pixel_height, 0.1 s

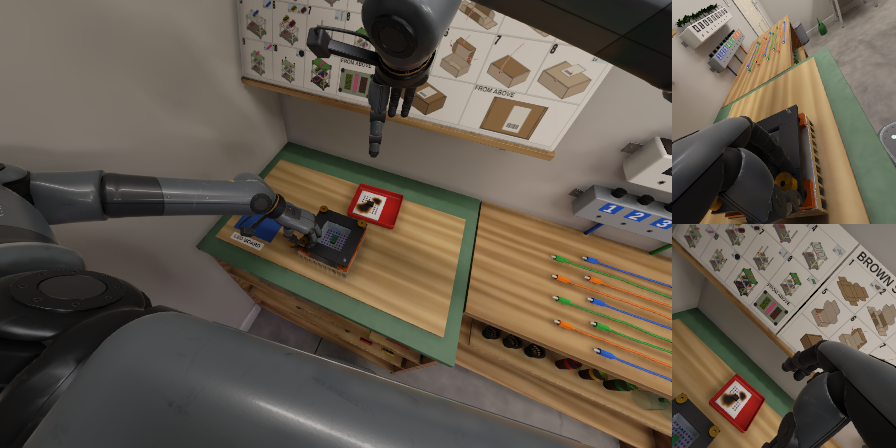R 78 258 378, 0 100 0, 27 0 96, 96, tips 17 -13 122, 29 106 123, 6 107 125, -18 107 121. L -94 609 350, -1 100 -1, -100 -1 5, 18, tips 17 -29 123, 25 -63 124, 6 -65 124, -13 -42 57. Base. Head 16 56. Camera 711, 0 83 56, 100 0 0

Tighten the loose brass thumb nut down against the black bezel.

R380126453500500500500 L303240103499545499485t500487496i500505499m500507497r500501500 B500500500 E500500
